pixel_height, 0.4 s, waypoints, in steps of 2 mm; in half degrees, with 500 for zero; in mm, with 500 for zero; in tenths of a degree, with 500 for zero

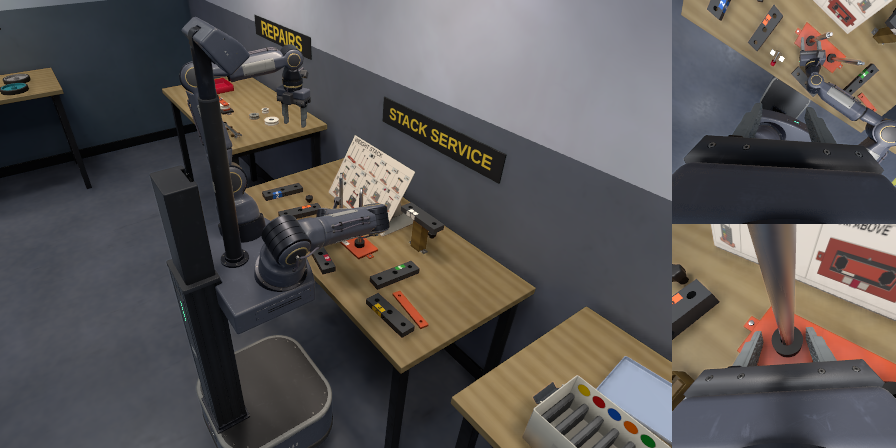R 15 1149 1606, 26 65 71, 93 1 -36, 62. L -147 656 1546, 0 100 0, 88 0 -48, 62. Base. Camera 1897, 0 58 81, 100 0 0

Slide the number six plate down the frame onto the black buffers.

R333224403504489499501 L301154563501476500514 B500500500
